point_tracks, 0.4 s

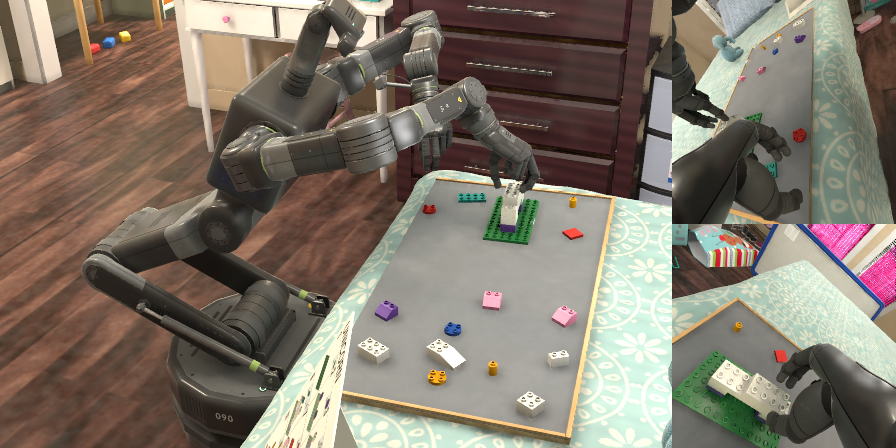R 374 -86 1913, 5 86 51, 96 11 -28, 38, tips 14 19 124, 23 72 125, 5 72 125, -10 43 56, -22 41 51. L 210 -147 2082, 5 87 49, -17 -48 86, 43, tips 15 -17 124, 23 -75 125, 7 -76 125, -10 -40 66, -21 -39 60. Base. Camera 1000, -5 -87 -49
0: (513.2, 131.5, 1.852)
1: (496.8, 181.6, 1.921)
2: (524.1, 184.1, 1.905)
3: (0.014, 0.019, 0.124)
4: (0.023, 0.072, 0.125)
5: (0.005, 0.072, 0.125)
6: (-0.010, 0.043, 0.056)
7: (-0.022, 0.041, 0.051)
10: (425.4, 111.5, 2.023)
11: (422.0, 154.0, 2.109)
12: (429.1, 165.4, 2.055)
13: (0.015, -0.017, 0.124)
14: (0.023, -0.075, 0.125)
15: (0.007, -0.076, 0.125)
16: (-0.010, -0.040, 0.066)
17: (-0.021, -0.039, 0.060)
base: (0.000, 0.000, 0.000)

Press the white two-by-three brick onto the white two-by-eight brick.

0: (486.2, 144.6, 1.760)
1: (467.1, 198.0, 1.825)
2: (501.2, 198.3, 1.817)
3: (0.015, 0.015, 0.124)
4: (0.024, 0.078, 0.125)
5: (0.006, 0.078, 0.125)
6: (-0.010, 0.041, 0.063)
7: (-0.022, 0.041, 0.057)
10: (425.2, 111.9, 2.023)
11: (421.8, 154.3, 2.109)
12: (428.9, 165.7, 2.055)
14: (0.023, -0.076, 0.125)
